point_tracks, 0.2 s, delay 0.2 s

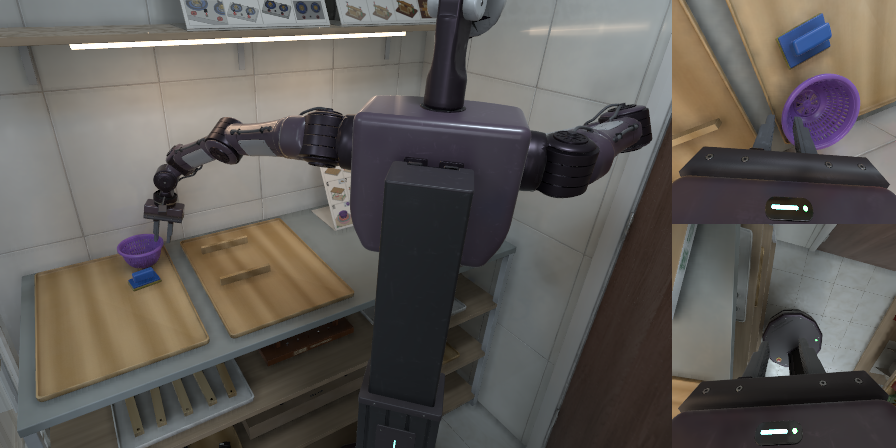R 377 86 1245, -2 88 48, 74 33 -58, 42. L -548 44 1421, -23 87 44, -96 -14 -23, 26. Base. Camera 823, 2 -88 -48
0: (478.3, 215.8, 1.187)
1: (460.9, 250.0, 1.263)
2: (481.4, 258.3, 1.227)
10: (164.0, 203.1, 1.368)
11: (154.0, 235.9, 1.416)
12: (169.3, 237.8, 1.426)
base: (0.000, 0.000, 0.000)

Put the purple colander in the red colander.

0: (478.3, 215.8, 1.187)
1: (460.8, 250.0, 1.262)
2: (481.4, 258.3, 1.226)
10: (163.7, 207.5, 1.375)
11: (158.0, 240.4, 1.425)
12: (164.7, 241.3, 1.430)
base: (0.000, 0.000, 0.001)
